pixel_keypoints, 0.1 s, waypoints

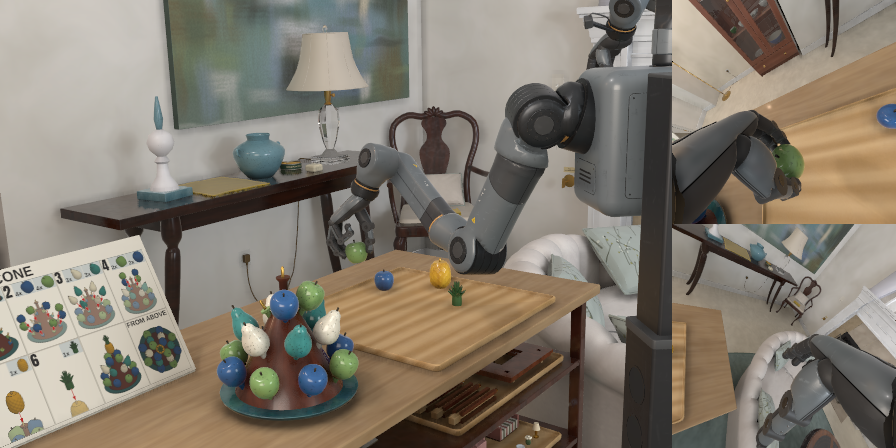R 620 -317 1866, 4 97 22, -4 -22 97, 96, tips 17 -13 122, 29 106 123, 6 107 125, -18 107 121. L 46 59 1850, 23 96 14, 91 -16 -38, 43, tips 17 -15 123, 26 -76 124, 6 -75 124, -13 -42 56. Base. Camera 645, -4 -97 -23

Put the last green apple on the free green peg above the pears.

R764219500 L483461449509534452488543445t502484498i499509499m500508498r500500500 B500500500
